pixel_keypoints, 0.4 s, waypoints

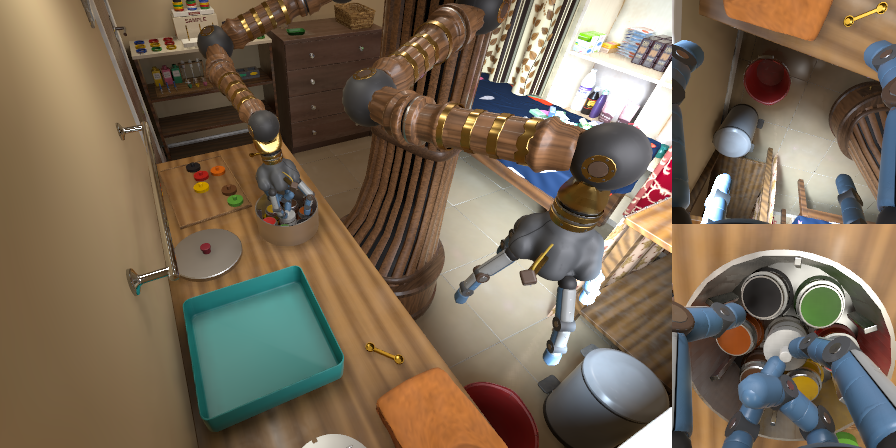R -155 -44 1135, 12 75 64, -97 -3 23, 19, tips 0 -64 179, 16 4 180, 0 -26 113, -14 3 180. L 330 126 633, -1 74 67, -100 -1 0, 195, tips 0 110 179, 110 0 179, 0 -110 179, -110 0 179. Base. Camera 798, 1 -74 -67

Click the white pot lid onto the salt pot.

R441431501457479500442478502t500500500i508500500m500500500r490499500 L714535500 B500500500
